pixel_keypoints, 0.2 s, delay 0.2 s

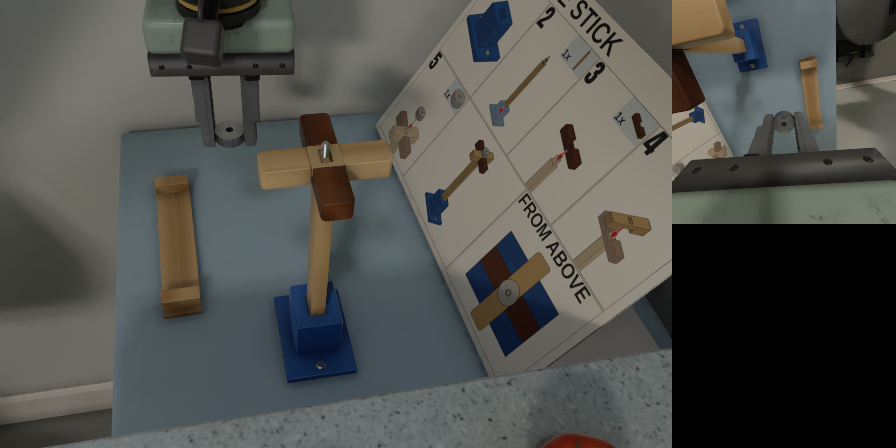R -95 -84 573, -6 66 75, -99 4 -12, 25. Camera 574, 6 -66 -75

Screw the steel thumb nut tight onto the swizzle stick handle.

R416097310435281344410289341
